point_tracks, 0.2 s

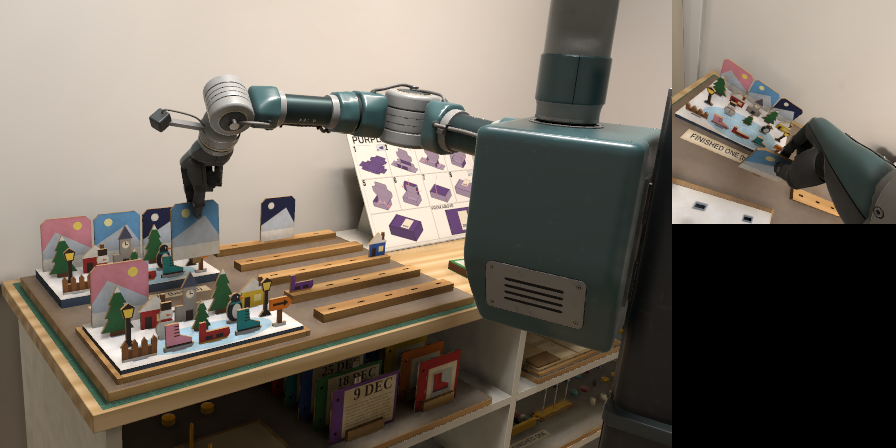R -246 -26 1150, -7 96 28, -50 -28 82, 0, tips 15 39 124, 16 53 125, 7 45 63, -10 43 56, -22 42 51. Base. Camera 1280, 6 -96 -27
0: (195.4, 140.2, 1.117)
1: (196.2, 209.9, 1.142)
2: (192.5, 206.9, 1.158)
3: (0.015, 0.039, 0.124)
4: (0.016, 0.053, 0.125)
5: (0.007, 0.045, 0.063)
6: (-0.010, 0.043, 0.056)
7: (-0.022, 0.042, 0.051)
base: (0.000, 0.000, 0.000)

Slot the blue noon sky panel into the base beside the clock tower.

0: (184.8, 154.3, 1.074)
1: (186.6, 226.3, 1.100)
2: (183.0, 223.0, 1.116)
3: (0.016, 0.049, 0.121)
4: (0.018, 0.043, 0.121)
6: (-0.010, 0.042, 0.056)
